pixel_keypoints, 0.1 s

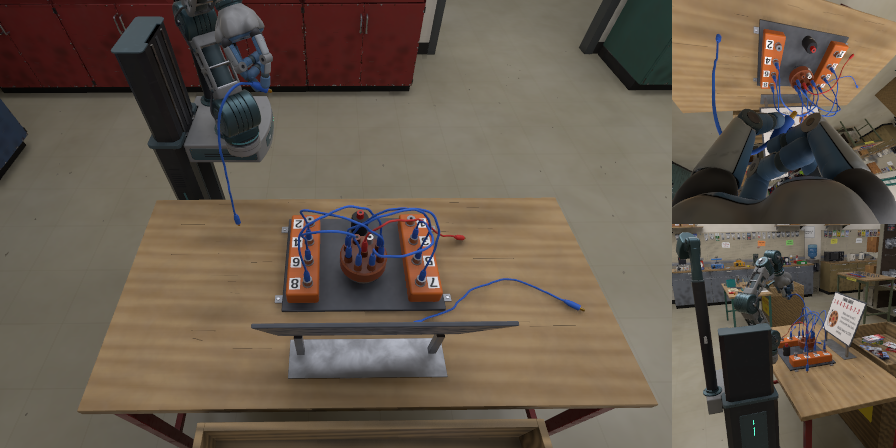R -178 -329 883, 31 86 41, 74 6 -67, 9, tips 0 -12 159, -15 0 129, 0 16 158, 23 0 97. Base. Camera 990, 0 -62 -78

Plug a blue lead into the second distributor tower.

R402205500420288496426286503t500515492i498500498m500481490r501500502 B500500500
